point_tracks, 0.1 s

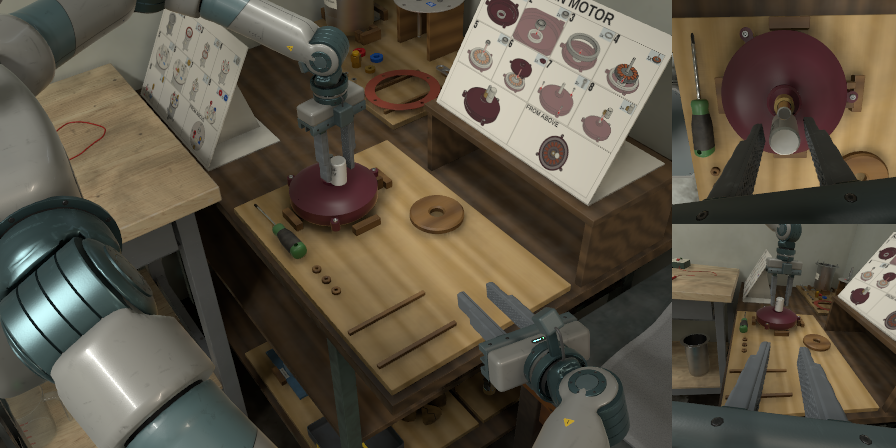R 201 104 1077, -33 -39 86, 93 -28 23, 34. L 3 -112 1532, 8 75 66, 76 -47 44, 48. Base. Camera 1055, -8 -75 -66
0: (524.6, 341.6, 0.974)
1: (461.2, 302.9, 1.071)
2: (495.5, 291.2, 1.083)
10: (331.6, 116.1, 1.453)
11: (349.4, 159.4, 1.547)
12: (323.2, 174.4, 1.517)
base: (0.000, 0.000, 0.000)

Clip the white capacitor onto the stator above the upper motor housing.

0: (524.7, 341.7, 0.974)
1: (461.3, 303.0, 1.071)
2: (495.5, 291.3, 1.083)
10: (331.2, 109.6, 1.445)
11: (349.1, 153.6, 1.539)
12: (322.8, 168.5, 1.508)
